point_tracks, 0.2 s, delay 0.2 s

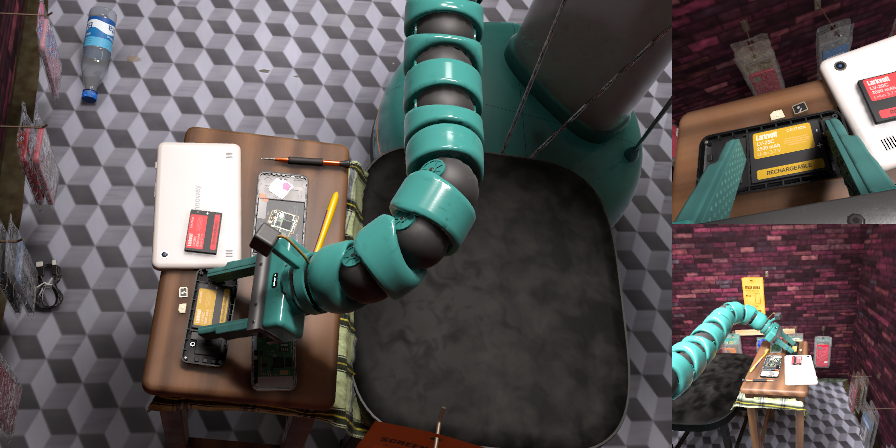R -146 95 982, -85 20 49, 8 -87 48, 64. Camera 1455, 13 -47 -87
0: (296.0, 285.9, 0.923)
1: (209.0, 334.7, 0.962)
2: (219.2, 270.7, 1.002)

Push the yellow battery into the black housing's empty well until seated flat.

0: (295.4, 283.5, 0.916)
1: (208.4, 333.0, 0.956)
2: (218.8, 268.6, 0.996)
